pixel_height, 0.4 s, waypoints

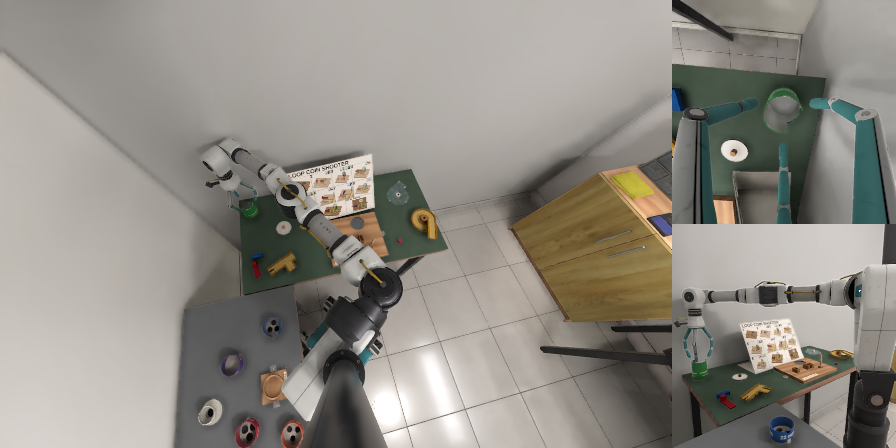R -447 937 572, 0 100 0, 21 0 98, 89, tips 0 -51 200, 44 26 200, -44 25 200. Base. Head -48 64. Camera 1049, 0 90 43, 100 0 0

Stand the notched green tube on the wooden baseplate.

R246204079500502500500i500500500m500500500 B500500500 E501500
